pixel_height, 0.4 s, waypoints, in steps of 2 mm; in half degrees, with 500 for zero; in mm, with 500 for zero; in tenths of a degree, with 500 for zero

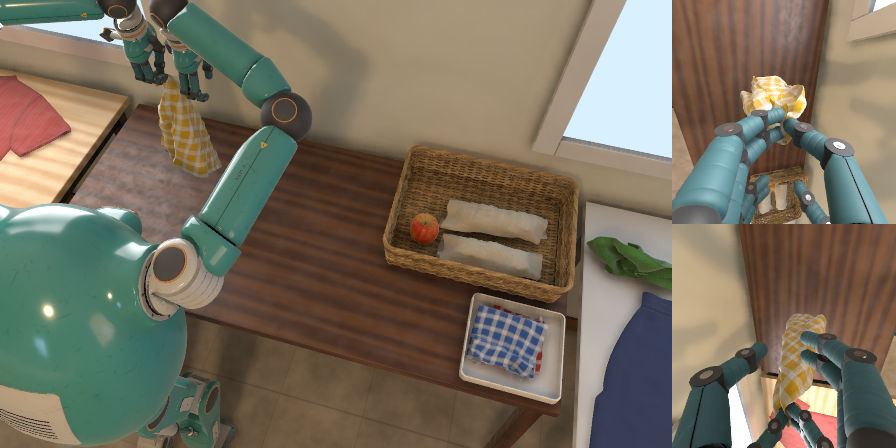R -279 865 996, 7 97 25, -26 26 -93, 36, tips 0 -27 145, 12 26 147, -12 26 147. L -383 861 1024, 6 97 25, 27 -26 93, 0, tips 0 8 146, 12 -7 146, -12 -5 147. Base. Camera 2050, 1 81 58, 100 -2 0

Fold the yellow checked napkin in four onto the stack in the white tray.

R203083593500500500501t500500500i500500500m500500500 L157073594t500493497i500505498m500506497 B500500500
